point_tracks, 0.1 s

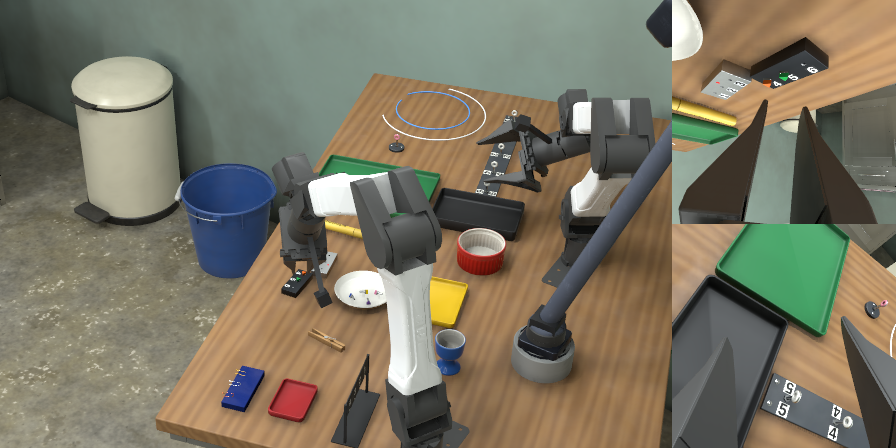R 289 -121 2151, -85 26 46, -14 -95 28, 75. L -61 79 1965, -13 32 94, -99 5 -15, 23. Camera 1268, 1 -81 -58
0: (543.7, 141.5, 2.095)
1: (489.7, 183.1, 2.137)
2: (481.0, 136.9, 2.164)
10: (307.2, 247.0, 1.853)
11: (287.9, 268.5, 1.962)
12: (312.2, 267.1, 1.969)

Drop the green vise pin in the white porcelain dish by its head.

10: (306.2, 250.0, 1.862)
11: (288.0, 271.3, 1.972)
12: (312.2, 269.7, 1.978)
